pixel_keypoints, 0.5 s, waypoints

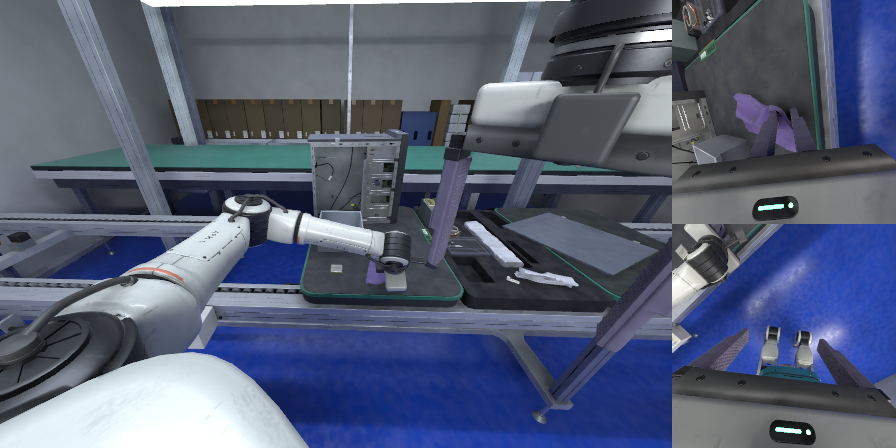R 166 57 217, 0 88 48, 68 35 -64, 128. L 173 165 690, 19 44 88, -2 90 -44, 25. Camera 502, 0 -88 -48

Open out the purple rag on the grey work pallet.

R730397499 L557552453556580460553563457
